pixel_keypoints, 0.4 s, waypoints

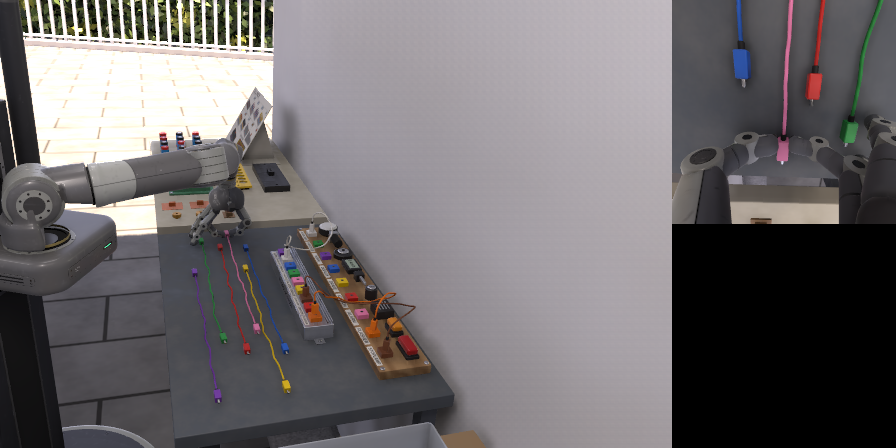R -357 39 2013, -6 92 40, -96 6 -29, 9, tips 0 -18 157, 30 109 169, 0 14 160, -30 108 169. Base. Camera 863, 6 -92 -39

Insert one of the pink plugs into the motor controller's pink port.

R389453494393504494387504495t500504498i500488506m500493497r500487506 B500500501
